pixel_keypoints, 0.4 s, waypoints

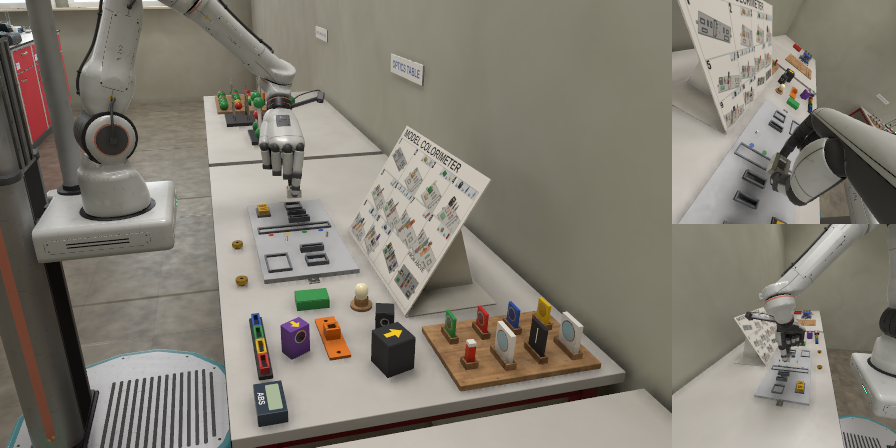R -108 -96 1428, 1 93 36, 17 36 -92, 15, tips 21 42 176, 23 93 177, 9 64 89, -15 60 80, -31 59 72. Base. Camera 592, -1 -92 -40

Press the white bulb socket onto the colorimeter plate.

R454379570455441563456444574t504532489i504468489m500500500r500500500l501500500 B500500500
